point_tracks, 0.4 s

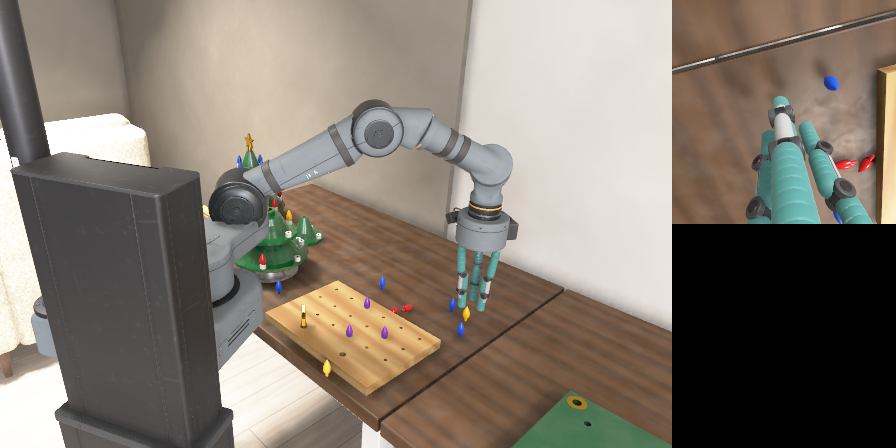R 290 162 1128, -1 91 41, -33 38 -86, 29. Base. Camera 664, 1 -91 -41
0: (478.1, 248.7, 1.079)
1: (472.3, 293.1, 1.149)
2: (469.9, 304.9, 1.107)
base: (0.000, 0.000, 0.000)

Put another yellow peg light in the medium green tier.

0: (476.7, 256.7, 1.086)
1: (471.0, 300.3, 1.157)
2: (468.6, 312.3, 1.114)
